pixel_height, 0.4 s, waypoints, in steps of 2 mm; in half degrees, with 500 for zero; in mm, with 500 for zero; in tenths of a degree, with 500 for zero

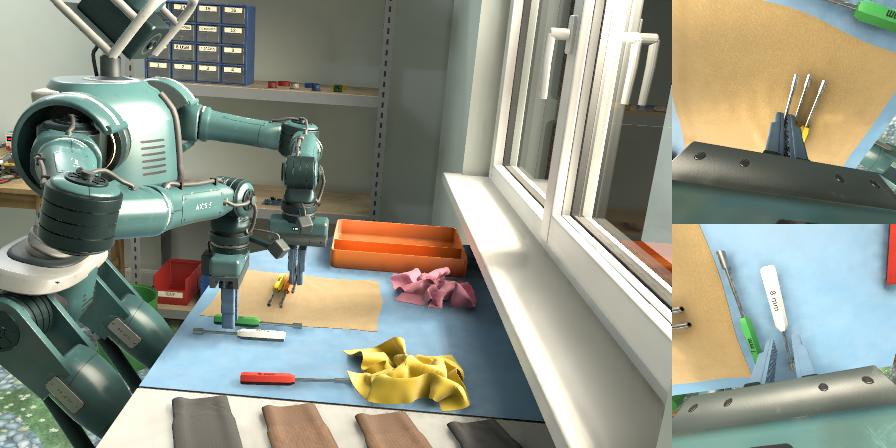R -151 465 1016, 1 100 0, -2 0 -100, 23. L -50 458 1198, 0 100 0, -100 0 6, 4. Base. Camera 1242, 2 28 96, 100 -6 0

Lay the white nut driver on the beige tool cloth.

R229318386500501500500 L295281388500501500497 B500500500
